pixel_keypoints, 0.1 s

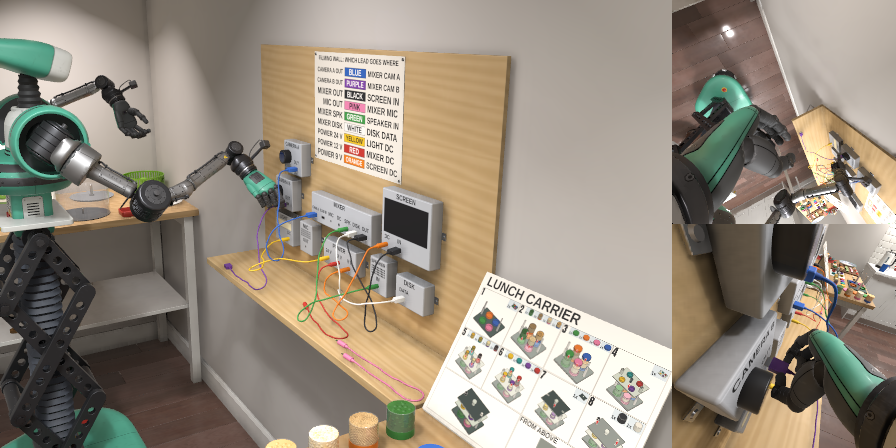R -175 -48 2089, 39 81 44, 53 19 -83, 7, tips 20 31 107, 18 61 108, 7 45 62, -10 44 55, -22 42 51. L -667 -344 2377, 78 36 -51, 6 -85 -52, 20, tips 15 -29 124, 21 -64 125, 4 -65 125, -12 -65 122, -28 -67 109. Base. Camera 737, 1 -96 -28

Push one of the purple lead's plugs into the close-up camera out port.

R427427501442475499445476503t501523486i505477484m500500500r500500500l500500500 L289338500310343499311363501t500500500i500500500m500500500r500500500l500500500 B500500500
